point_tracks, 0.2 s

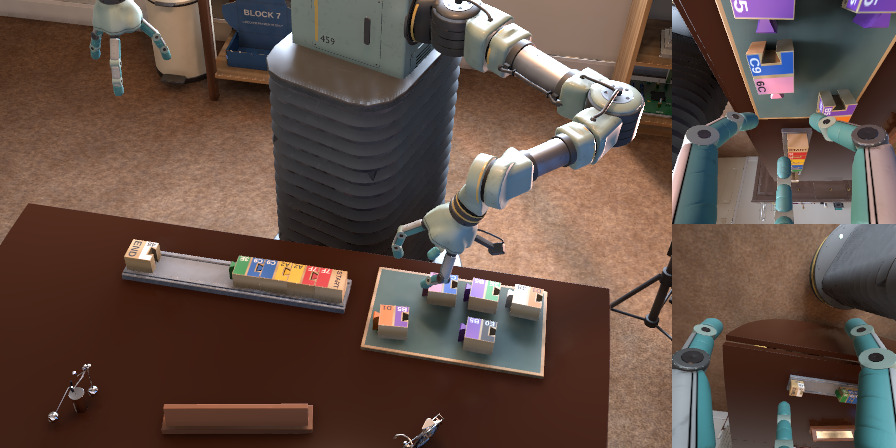R -413 -314 1731, 0 72 69, 85 36 -38, 142, tips 0 -82 147, 71 41 147, -71 41 147. L 151 69 1573, -42 58 70, 23 81 -54, 66, tips 0 41 146, 35 -21 147, -35 -20 147. Base. Camera 1238, 0 -72 -69
0: (115.1, 9.8, 1.648)
1: (94.9, 52.2, 1.762)
2: (157.7, 76.1, 1.701)
3: (0.000, -0.082, 0.147)
4: (0.071, 0.041, 0.147)
5: (-0.071, 0.041, 0.147)
10: (453.4, 222.4, 1.490)
11: (426.0, 281.6, 1.550)
12: (412.6, 241.7, 1.597)
13: (0.000, 0.041, 0.146)
14: (0.035, -0.021, 0.147)
15: (-0.035, -0.020, 0.147)
base: (0.000, 0.000, 0.000)

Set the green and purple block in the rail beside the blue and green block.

0: (114.9, 9.9, 1.648)
1: (94.8, 52.3, 1.762)
2: (157.6, 76.1, 1.701)
10: (500.8, 229.7, 1.488)
11: (472.8, 288.9, 1.549)
12: (458.1, 248.8, 1.596)
14: (0.036, -0.021, 0.147)
15: (-0.036, -0.020, 0.146)
